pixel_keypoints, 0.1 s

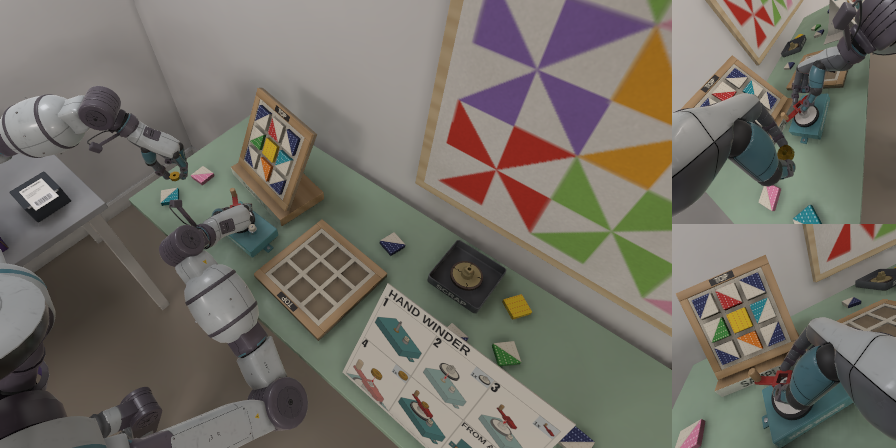R -292 -43 1256, -15 -25 96, 98 -18 11, 14, tips 21 34 153, 23 81 155, 9 56 78. L -461 -143 1235, 3 58 82, -100 2 2, 12, tips 22 -35 153, 24 -79 154, 9 -56 78. Base. Camera 1099, -2 -58 -81

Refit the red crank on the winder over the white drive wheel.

R397494502397478501403476500t502516496i502485496m500499501 L324379500335424500342424500t501487497i502513496m500500500 B500500500
